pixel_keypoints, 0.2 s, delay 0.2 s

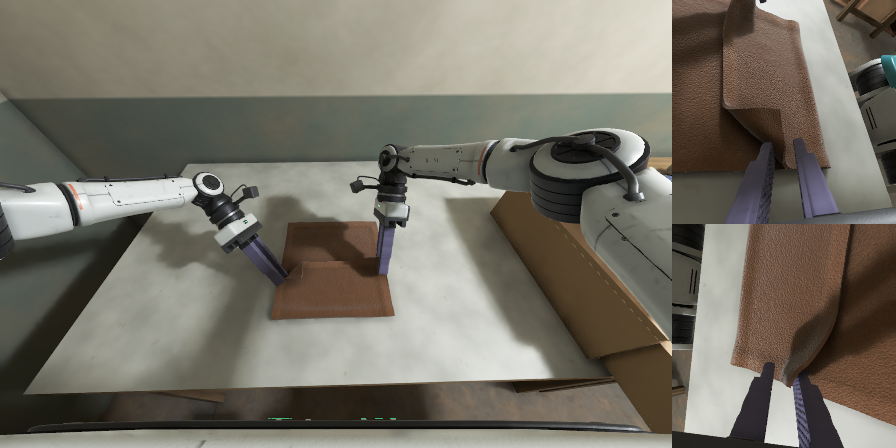R 115 106 563, -7 97 23, -2 -23 97, 22. L -137 128 544, 58 79 20, 1 23 -97, 22. Base. Head 0 49. Camera 1331, 0 -66 -75

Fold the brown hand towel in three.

R550490498546565500543554500 L409518498440582500444569500 B500500500
